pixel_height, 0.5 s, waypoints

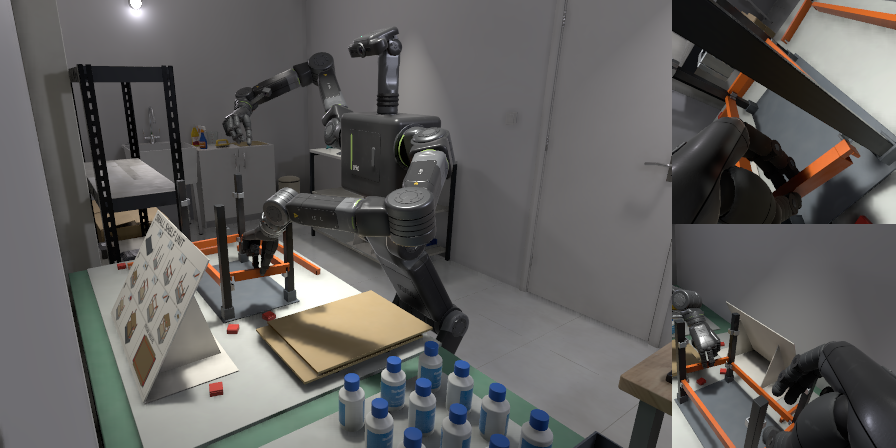R -306 187 1528, 28 84 -47, -46 -31 -83, 29, tips 15 25 124, 24 68 125, 6 69 125, -10 40 66, -21 39 59. L -195 463 1088, -19 98 -6, 47 4 -88, 6, tips 15 -35 124, 24 -55 126, 6 -56 125, -10 -41 57, -21 -38 54. Base. Camera 598, 0 30 95, 100 0 0

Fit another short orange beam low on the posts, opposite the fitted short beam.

R244139411500500500499t500501500i500500500r499499500l500499500 L258267133500487500494t503480493i497510496m499508496r500500500l500500500 B500500499
